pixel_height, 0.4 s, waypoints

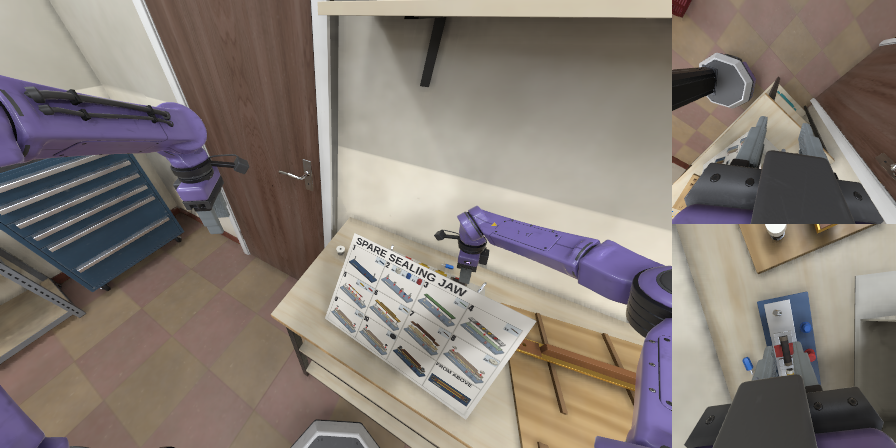R 411 609 404, 21 97 -13, -52 0 -86, 26. L -278 361 391, 0 100 0, -10 0 100, 46. Base. Camera 708, 0 69 72, 100 0 0

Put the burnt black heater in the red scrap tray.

R461279071500500500500 L218219347 B500500500
